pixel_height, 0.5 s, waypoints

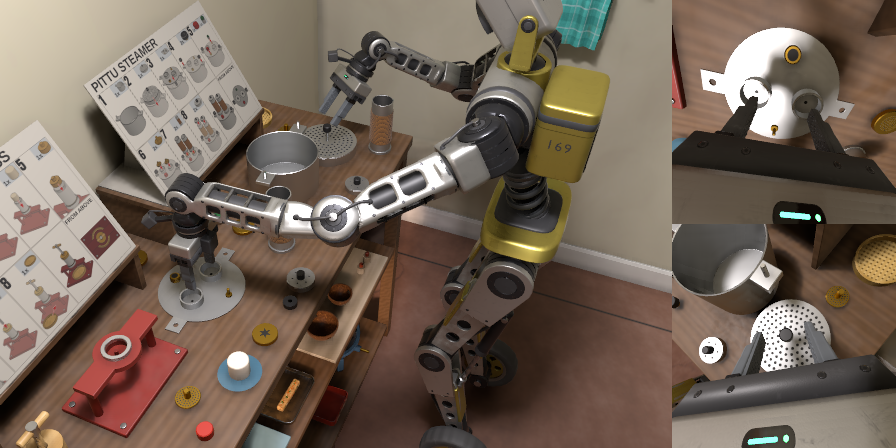R -10 946 1449, -55 79 -28, -46 0 89, 55. L -276 999 944, 0 100 0, 34 0 94, 70. Base. Camera 1051, 0 68 74, 100 -1 0

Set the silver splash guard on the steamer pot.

R326126071500501499500
